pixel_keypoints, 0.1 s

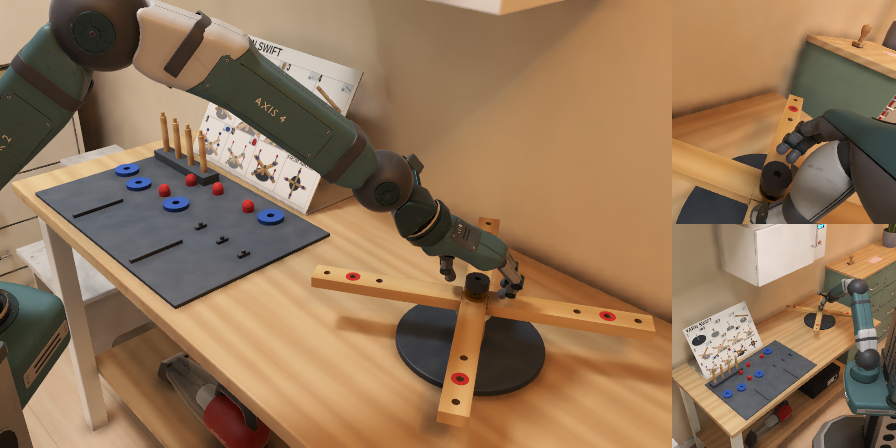R 199 80 952, 16 59 79, 92 19 -33, 61, tips 16 9 124, 24 85 125, 6 84 125. Base. Camera 655, 1 -87 -49

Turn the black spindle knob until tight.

R648491513609576494670587507t499500500i500500500m500500500 B500500500
